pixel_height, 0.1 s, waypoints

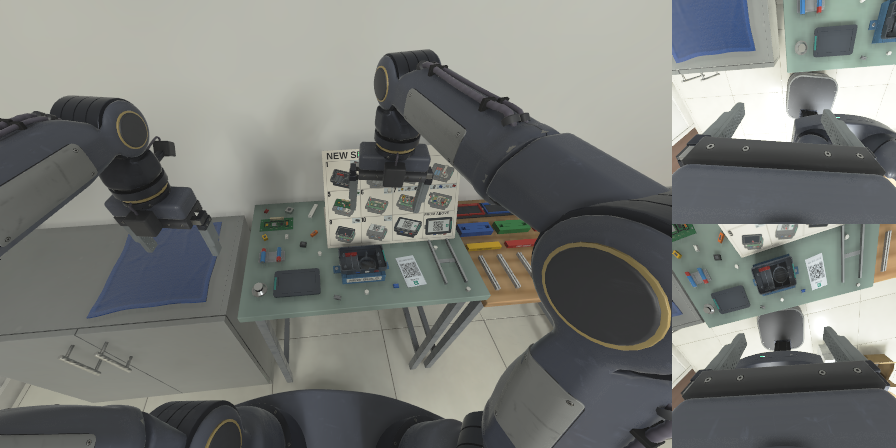R 94 360 385, 0 100 0, 100 0 -7, 110. L -273 381 299, 0 100 0, 100 0 -7, 110. Base. Camera 695, 0 73 68, 100 0 0

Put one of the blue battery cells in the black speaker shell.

R384203336500500500500 L181245314 B579478550
